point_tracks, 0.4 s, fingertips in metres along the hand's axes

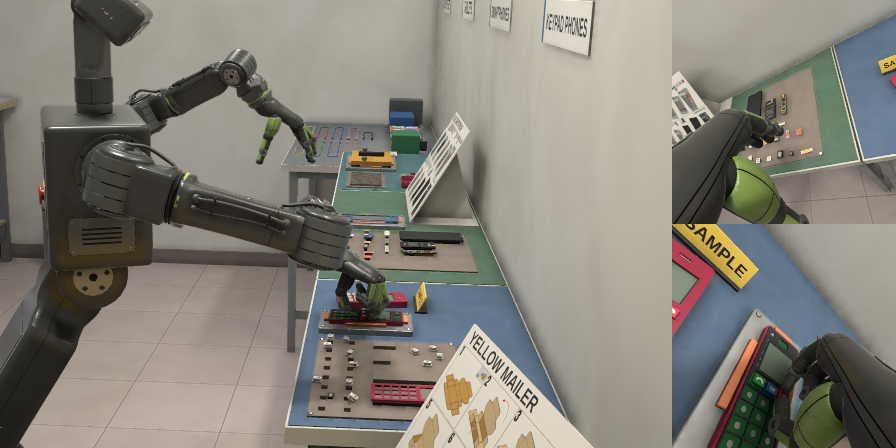R 54 180 1761, 0 100 7, 100 1 -10, 0, tips 18 35 106, 19 56 108, 7 44 65, -10 42 58, -22 41 52. L -110 -145 2040, -3 97 24, -95 5 -31, 96, tips 15 12 123, 21 -106 124, 4 -106 125, -13 -107 122, -28 -104 102. Base. Camera 1505, 3 -97 -24
0: (363.4, 254.8, 1.752)
1: (357.9, 317.5, 1.762)
2: (368.4, 317.7, 1.760)
3 thumb: (0.018, 0.035, 0.106)
4 index: (0.019, 0.056, 0.108)
5 middle: (0.007, 0.044, 0.065)
6 ring: (-0.010, 0.042, 0.058)
7 little: (-0.022, 0.041, 0.052)
10: (285.7, 102.9, 2.011)
11: (259.4, 158.1, 2.022)
12: (310.2, 156.6, 2.058)
13 thumb: (0.015, 0.012, 0.123)
14 index: (0.021, -0.106, 0.124)
15 middle: (0.004, -0.106, 0.125)
16 ring: (-0.013, -0.107, 0.122)
17 little: (-0.028, -0.104, 0.102)
base: (0.000, 0.000, 0.000)

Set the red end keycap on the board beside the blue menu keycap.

0: (363.4, 255.0, 1.752)
1: (356.7, 317.7, 1.762)
2: (369.8, 317.9, 1.759)
3 thumb: (0.018, 0.034, 0.106)
4 index: (0.019, 0.061, 0.108)
5 middle: (0.007, 0.044, 0.067)
6 ring: (-0.010, 0.041, 0.060)
7 little: (-0.022, 0.041, 0.054)
10: (285.8, 102.9, 2.010)
11: (259.4, 158.2, 2.022)
12: (310.3, 156.6, 2.058)
